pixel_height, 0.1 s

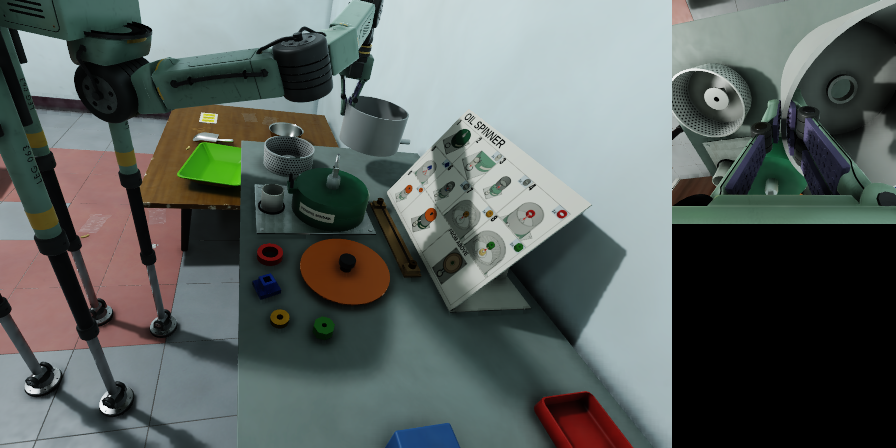R 88 331 987, -1 100 0, 100 1 4, 6. Base. Camera 505, 10 59 80, 98 -17 0

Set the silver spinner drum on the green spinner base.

R347101192501518498494 B500500500
